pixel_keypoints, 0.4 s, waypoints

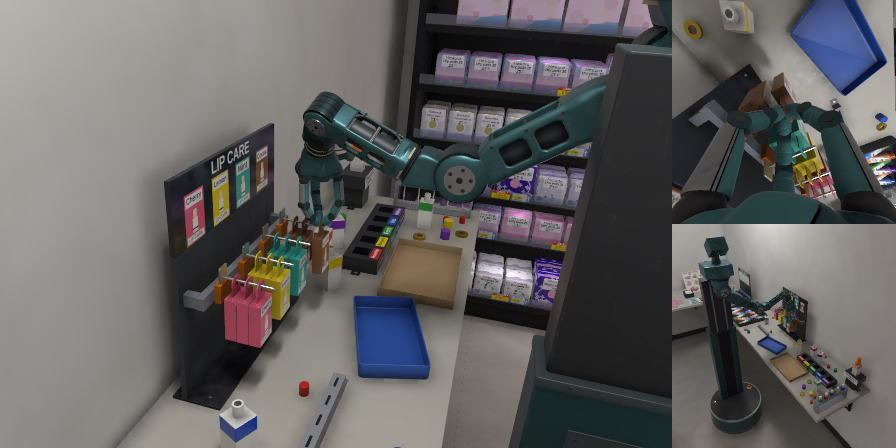R -34 -12 1146, 1 92 39, 23 38 -89, 0, tips 0 -7 152, 9 5 152, -6 4 152. Base. Camera 708, 5 -91 -41

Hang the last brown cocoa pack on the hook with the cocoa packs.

R474407504474487502476491507t500507496i489494493m510494494 B500500500
